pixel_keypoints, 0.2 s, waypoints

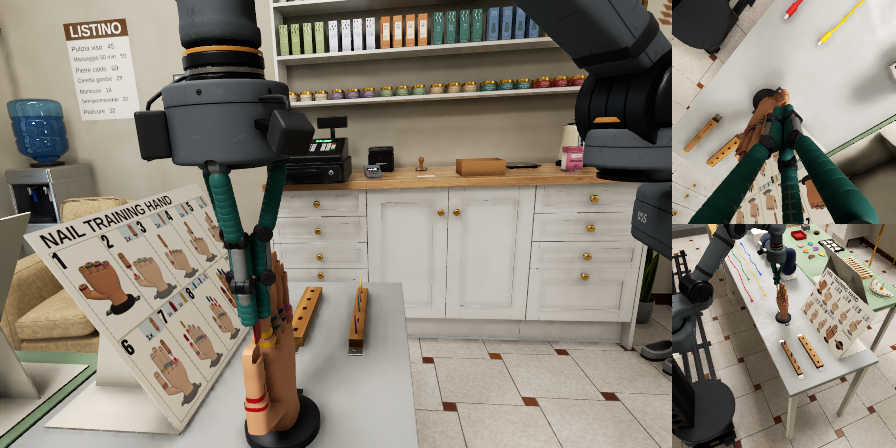R -79 79 362, 5 97 24, -12 25 -96, 3. Base. Camera 1127, -4 -97 -24

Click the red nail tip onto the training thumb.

R403434502420617495413629507 B500500500
